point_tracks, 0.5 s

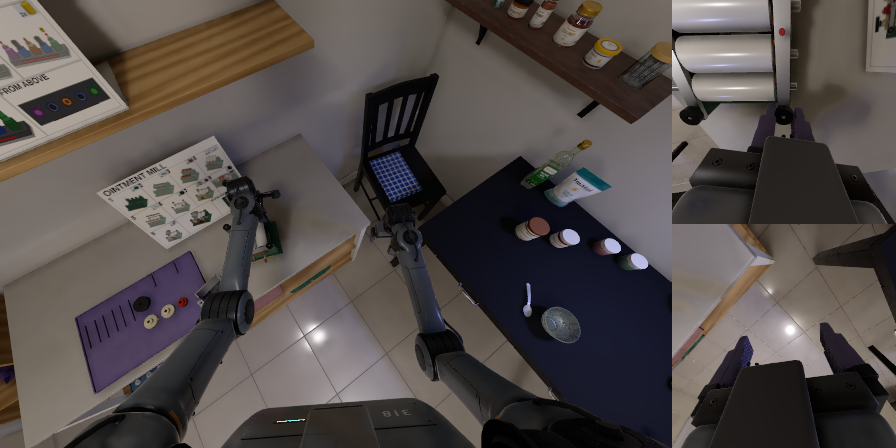R 189 52 863, 0 36 93, 100 -6 2, 94. L -289 -31 882, 0 36 93, -11 -93 36, 24. Base. Camera 921, 0 -36 -93
0: (391.3, 225.4, 0.751)
1: (369.3, 237.2, 0.862)
2: (398.7, 235.5, 0.864)
10: (250.8, 201.3, 0.770)
11: (261.7, 210.0, 0.890)
12: (261.6, 220.3, 0.874)
base: (0.000, 0.000, 0.000)

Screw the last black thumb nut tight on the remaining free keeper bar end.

10: (251.0, 201.4, 0.770)
11: (266.0, 213.1, 0.885)
12: (257.3, 217.1, 0.879)
